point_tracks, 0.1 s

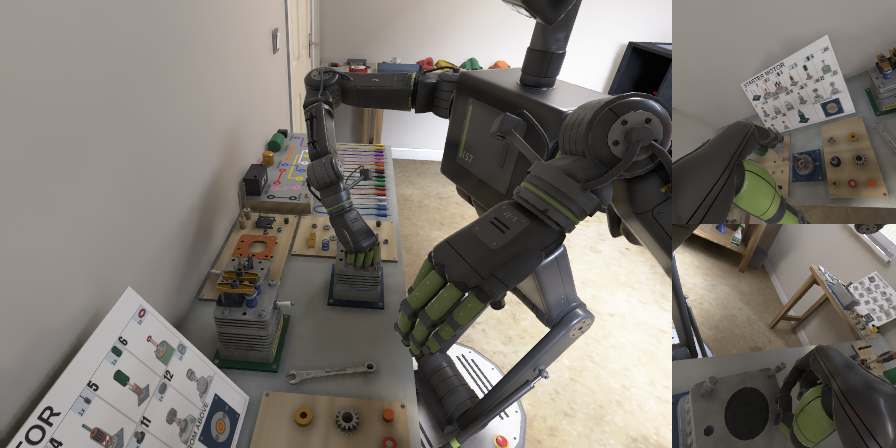R 56 96 857, 0 84 54, 63 42 -65, 0, tips 17 42 105, 19 51 107, 6 44 64, -10 42 57, -22 42 51. L 127 97 419, -2 83 56, 94 -18 29, 96, tips 15 12 123, 21 -106 124, 4 -106 125, -13 -107 122, -28 -104 102. Base. Camera 652, 2 -83 -56
0: (362.4, 220.6, 0.793)
1: (357.3, 264.0, 0.864)
2: (363.4, 268.5, 0.851)
3: (0.017, 0.042, 0.105)
4: (0.019, 0.051, 0.107)
5: (0.006, 0.044, 0.064)
6: (-0.010, 0.042, 0.057)
7: (-0.022, 0.042, 0.051)
10: (477.2, 220.5, 0.351)
11: (495.8, 299.7, 0.436)
12: (404.5, 325.7, 0.402)
13: (0.015, 0.012, 0.123)
14: (0.021, -0.106, 0.124)
15: (0.004, -0.106, 0.125)
16: (-0.013, -0.107, 0.122)
17: (-0.028, -0.104, 0.102)
base: (0.000, 0.000, 0.000)

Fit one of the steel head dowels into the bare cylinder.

0: (361.6, 222.9, 0.798)
1: (356.5, 265.8, 0.870)
2: (362.6, 270.2, 0.857)
3: (0.022, 0.067, 0.085)
4: (0.026, 0.026, 0.086)
5: (0.006, 0.045, 0.063)
6: (-0.011, 0.043, 0.056)
10: (477.2, 220.7, 0.351)
11: (495.9, 299.9, 0.435)
12: (404.5, 325.9, 0.402)
